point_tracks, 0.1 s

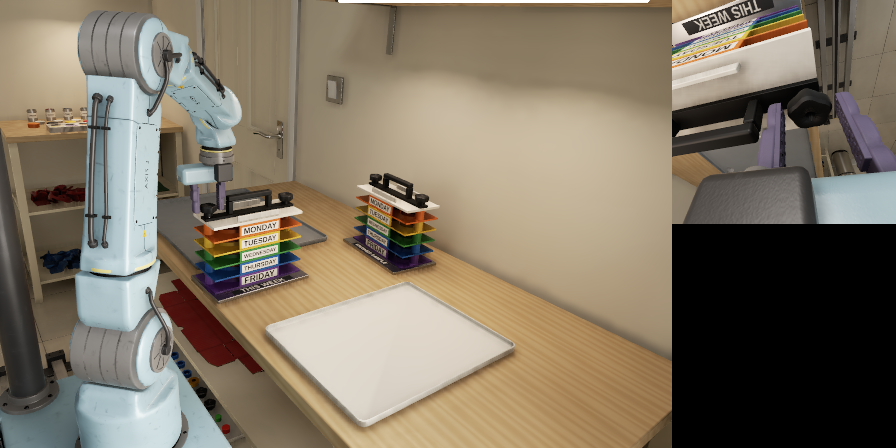R -248 -42 1057, -6 93 35, -81 16 -57, 41. Base. Camera 546, 6 -93 -36
0: (215.4, 146.2, 1.015)
1: (230.2, 200.9, 1.074)
2: (202.6, 204.9, 1.040)
base: (0.000, 0.000, 0.000)

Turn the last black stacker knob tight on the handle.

0: (213.1, 145.4, 1.021)
1: (223.9, 198.3, 1.088)
2: (204.3, 205.4, 1.037)
